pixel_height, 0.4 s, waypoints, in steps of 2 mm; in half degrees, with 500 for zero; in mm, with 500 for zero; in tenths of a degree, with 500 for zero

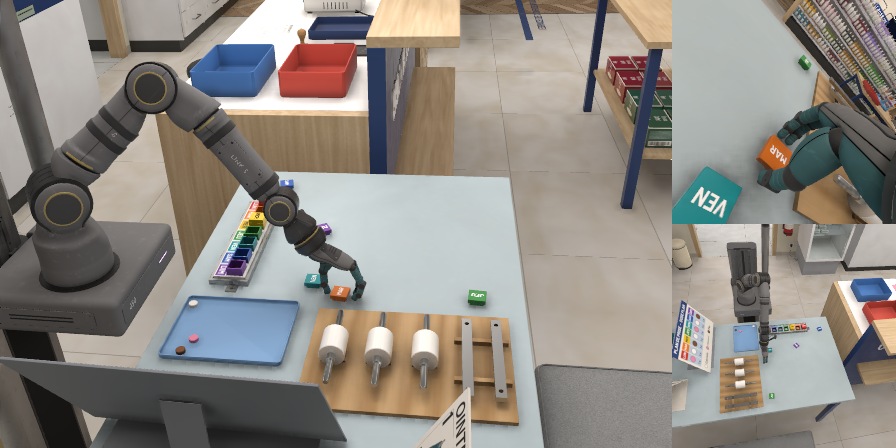R -30 826 1120, -1 100 0, 96 1 -28, 45, tips 12 11 104, 18 68 105, 4 69 105. Base. Camera 1682, -3 51 86, 100 5 0

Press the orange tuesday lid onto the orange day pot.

R340290428500500500479t500509500i500491500m500489500 B500500500
